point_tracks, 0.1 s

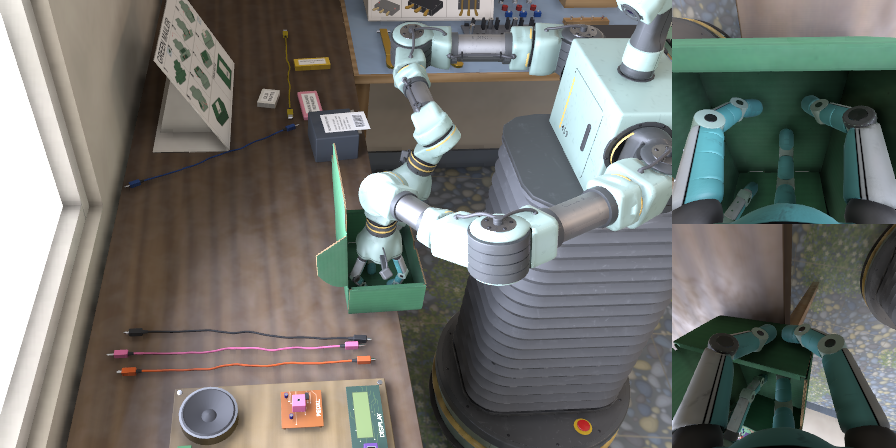R 120 -9 1543, -36 73 59, 85 51 -12, 22, tips 0 -18 148, 10 0 146, -25 14 149. L 82 114 1441, -3 72 69, -81 39 -44, 45, tips 0 30 147, 24 -21 147, -26 -11 147. Base. Camera 1892, 3 -72 -69
0: (411.8, 177.7, 1.473)
1: (381.0, 214.2, 1.545)
2: (397.1, 223.8, 1.540)
3: (0.000, -0.018, 0.148)
4: (0.010, 0.000, 0.146)
5: (-0.025, 0.014, 0.149)
10: (378.6, 237.2, 1.358)
11: (362.0, 284.5, 1.427)
12: (386.4, 271.4, 1.455)
13: (0.000, 0.030, 0.147)
14: (0.024, -0.021, 0.147)
15: (-0.026, -0.011, 0.147)
base: (0.000, 0.000, 0.000)

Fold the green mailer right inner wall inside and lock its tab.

0: (411.3, 177.9, 1.472)
1: (383.7, 216.3, 1.544)
2: (393.4, 222.1, 1.541)
3: (0.000, -0.011, 0.146)
4: (0.008, 0.001, 0.143)
5: (-0.017, 0.011, 0.149)
10: (379.3, 242.3, 1.366)
11: (362.1, 289.8, 1.433)
12: (387.8, 275.9, 1.464)
13: (0.000, 0.031, 0.148)
14: (0.027, -0.025, 0.149)
15: (-0.025, -0.015, 0.147)
